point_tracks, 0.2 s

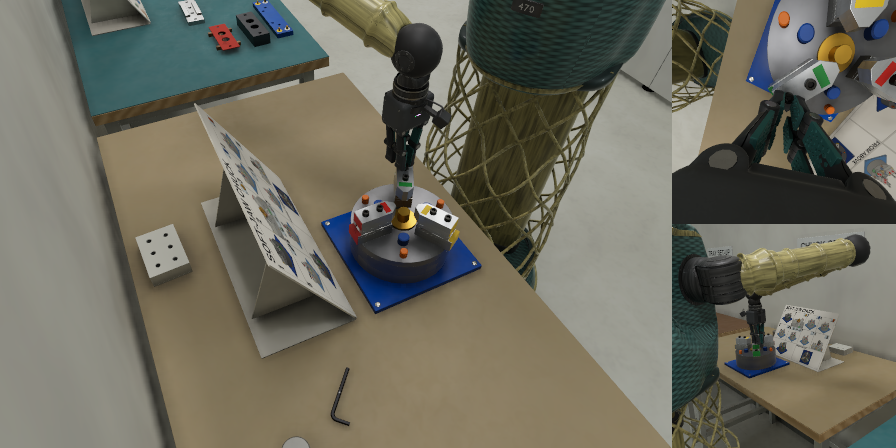R 130 -139 993, -2 65 76, -80 44 -40, 11. Base. Camera 832, 1 -65 -76
0: (406.7, 105.2, 0.902)
1: (404.9, 151.7, 0.999)
2: (393.5, 157.5, 0.987)
base: (0.000, 0.000, 0.000)

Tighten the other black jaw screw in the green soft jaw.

0: (410.1, 104.7, 0.905)
1: (407.5, 153.2, 0.998)
2: (398.1, 154.5, 0.995)
